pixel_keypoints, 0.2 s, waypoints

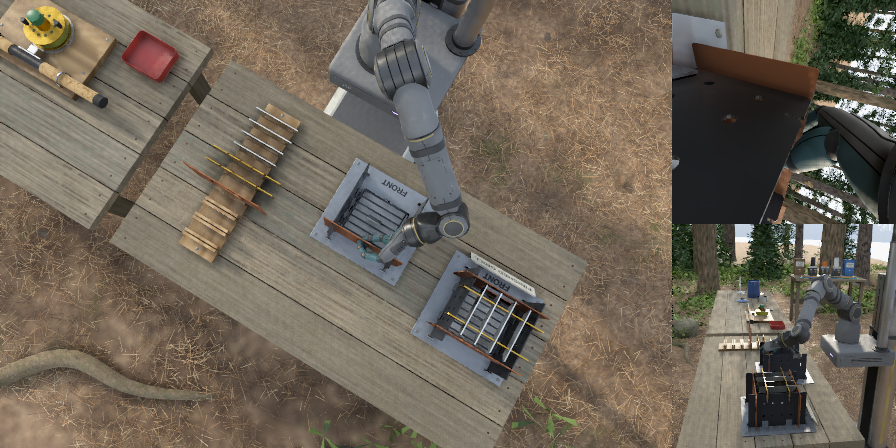R 67 41 1018, -71 -25 66, -44 89 -13, 0, tips 14 34 105, 19 47 106, 4 46 105. Base. Camera 1919, 0 -14 -99

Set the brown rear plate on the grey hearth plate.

R571547490531516491526532490t500499499i499502499m500502499 B500500500
